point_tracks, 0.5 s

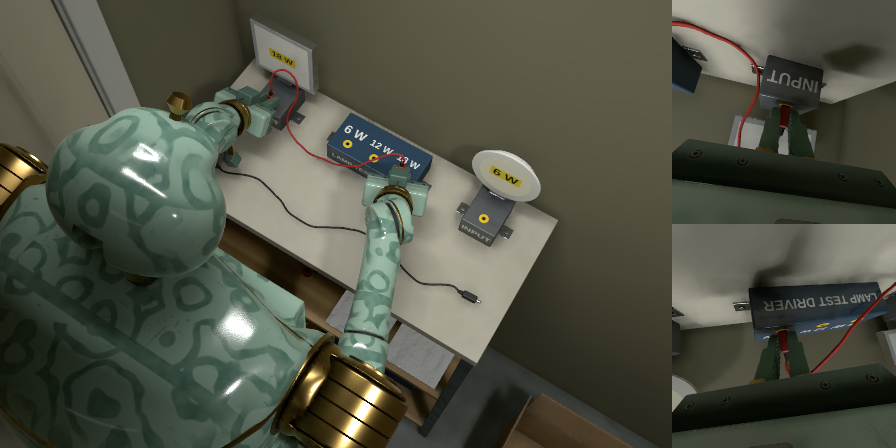R 122 -97 1411, 17 -47 87, -98 -19 8, 12. L -134 -245 1479, 41 -38 83, -86 -46 22, 12. Base. Camera 2166, 0 -42 -91
0: (393.2, 199.7, 1.307)
1: (407.6, 173.4, 1.410)
2: (391.1, 170.3, 1.412)
10: (236.0, 114.8, 1.379)
11: (260.8, 95.8, 1.482)
12: (274.3, 102.6, 1.476)
base: (0.000, 0.000, 0.000)

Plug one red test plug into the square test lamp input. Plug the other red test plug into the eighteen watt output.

0: (393.4, 198.9, 1.305)
1: (411.1, 173.4, 1.408)
2: (388.0, 169.0, 1.411)
10: (236.1, 114.4, 1.379)
11: (259.0, 94.1, 1.482)
12: (277.0, 103.1, 1.473)
